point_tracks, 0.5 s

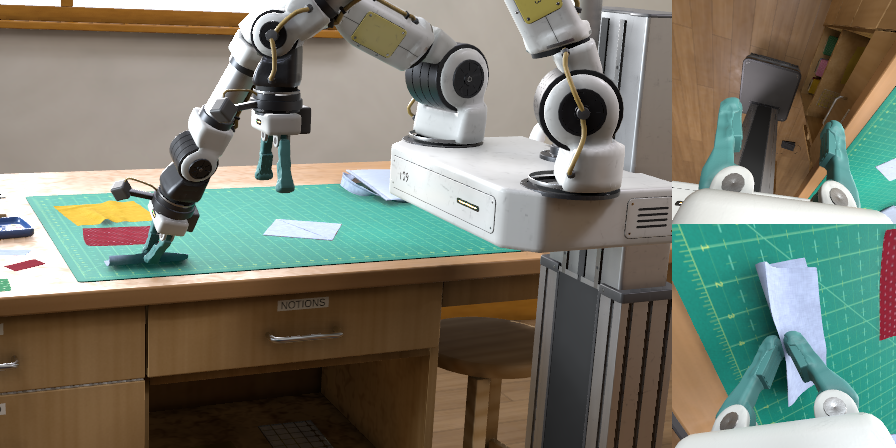R -298 47 1814, -41 78 46, -34 -61 72, 2. L -84 -63 1518, -4 97 24, -38 -23 89, 72. Camera 511, 4 -97 -24
0: (176.5, 192.9, 1.758)
1: (152.2, 256.0, 1.806)
2: (149.3, 247.7, 1.822)
10: (275.9, 88.1, 1.489)
11: (262.4, 170.2, 1.559)
12: (284.9, 183.5, 1.476)

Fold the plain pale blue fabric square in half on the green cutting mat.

0: (191.0, 156.3, 1.769)
1: (173.2, 232.2, 1.783)
2: (162.8, 213.5, 1.836)
10: (275.9, 88.2, 1.489)
11: (262.3, 170.2, 1.559)
12: (284.9, 183.5, 1.476)
